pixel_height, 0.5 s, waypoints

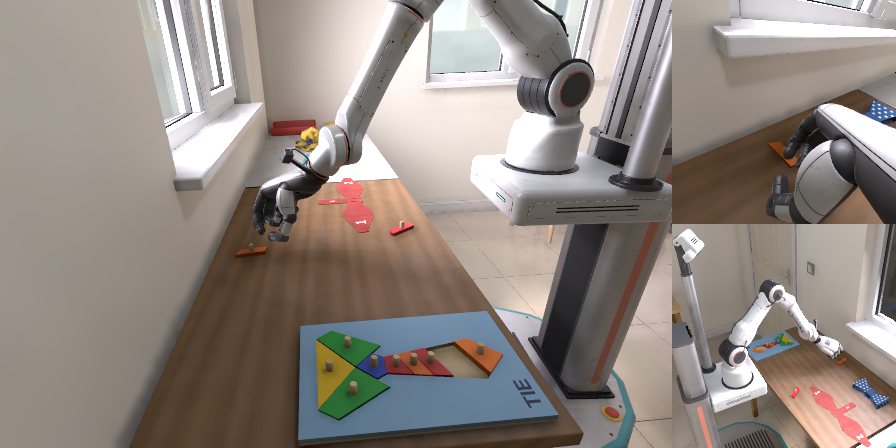R -184 406 777, -33 90 -29, -65 1 76, 14, tips 24 41 154, 24 92 156, 9 62 105, -14 57 94, -30 56 84. Base. Camera 476, -2 43 90, 100 4 0

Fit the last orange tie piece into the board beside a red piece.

R260235049501520499501t500499500i501500500m500500500r500500500l500500500 B500500500
